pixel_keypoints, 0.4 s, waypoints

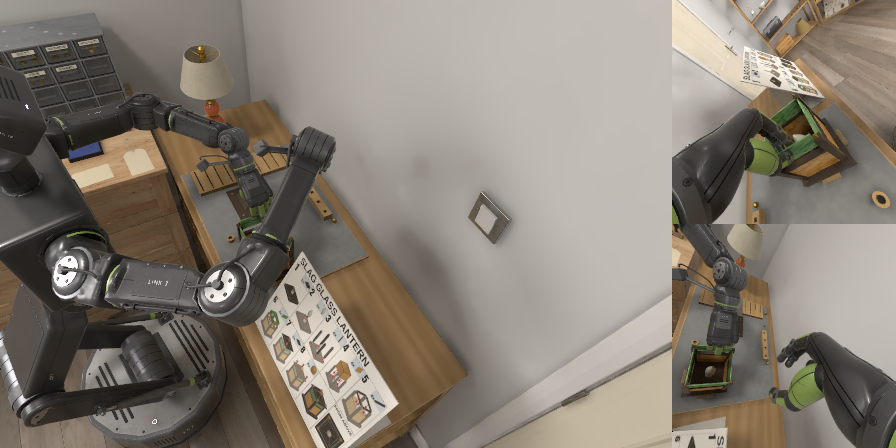R -70 -102 963, -9 61 79, 1 -79 61, 41, tips 15 19 124, 24 75 126, 6 75 125, -10 41 66, -22 39 59. L -231 -23 1186, 1 66 75, -52 -64 57, 0, tips 15 -40 123, 24 -52 125, 5 -53 125, -10 -41 58, -21 -38 54. Base. Camera 1130, 8 -62 -78

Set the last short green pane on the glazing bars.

R471375500469449498470418502t500500500i500501500r500500500l501500499 L414447511418487510421494510t502485494i498509496m500507497r500500499l501500500 B500500500
